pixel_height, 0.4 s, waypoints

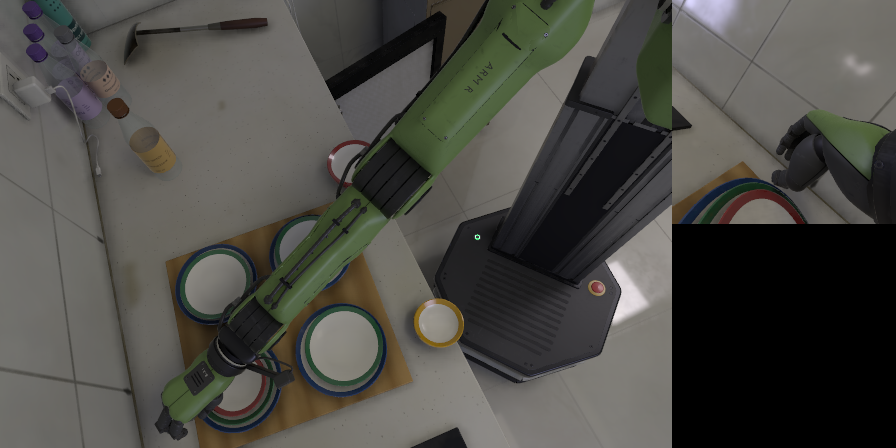R -323 783 26, -37 88 -29, -69 -47 -55, 23, tips 15 28 125, 23 66 125, 6 66 126, -10 40 66. Base. Camera 1254, -10 90 42, 99 11 0

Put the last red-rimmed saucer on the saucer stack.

R199411460500500500501t500500500m500500500r500500500 B500500500
